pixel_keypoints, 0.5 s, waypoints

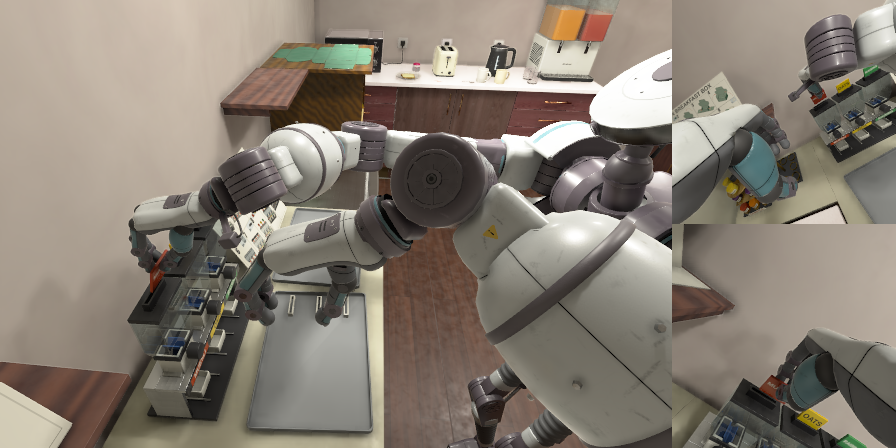R -315 67 675, -36 70 61, -93 -32 -19, 0, tips 21 48 153, 32 67 155, 7 66 154. L -50 109 485, -17 79 59, 99 15 7, 50, tips 21 -23 153, 34 -93 154, 9 -93 154. Base. Camera 867, 1 -81 -59

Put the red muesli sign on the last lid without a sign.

R324492511323566508312561508t505532486i498484493m500485491 L472517500t500500500 B500500500
